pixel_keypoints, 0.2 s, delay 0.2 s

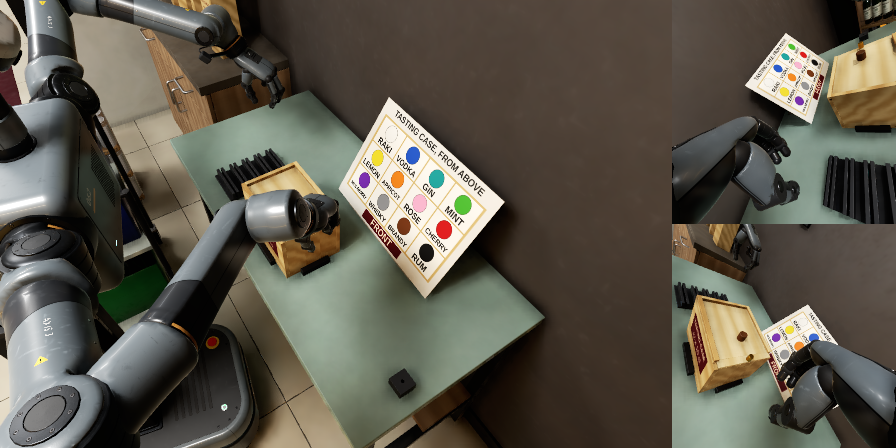R -39 23 838, 9 61 79, 39 -75 53, 34, tips 16 22 123, 26 72 124, 6 72 125, -13 40 66. L -198 -338 1179, 1 64 77, -97 -17 16, 35, tips 16 -21 123, 26 -73 124, 6 -72 124, -13 -40 66. Base. Camera 911, -1 -64 -77

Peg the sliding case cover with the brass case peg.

R472464495474542492487507497t500500500i500500500m500500500r500500499 L421254501420312500436316501t500500500i500500500m500500500r500500500 B500500500
